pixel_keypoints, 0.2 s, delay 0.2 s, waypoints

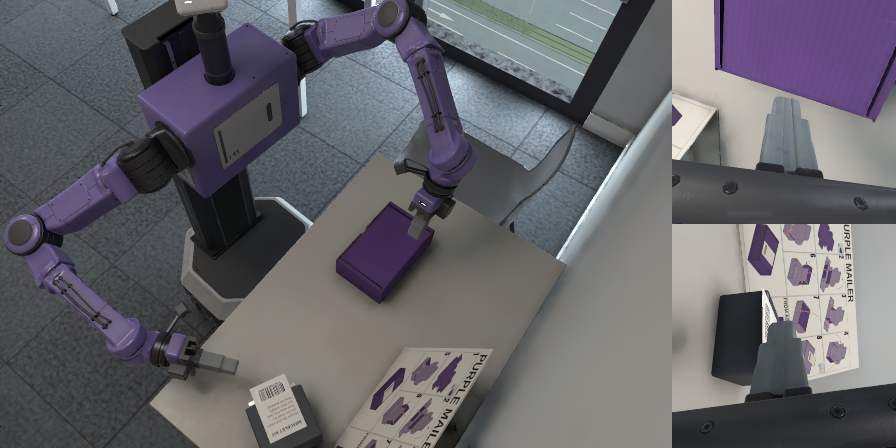R -209 284 1140, 97 22 -5, 8 -55 -83, 0. L 176 17 1258, -26 72 64, 59 -40 70, 0. Base. Camera 1230, 1 -52 -86

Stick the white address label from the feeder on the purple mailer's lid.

R344711518399736511399732511 L598448500581507500576513500 B500500500
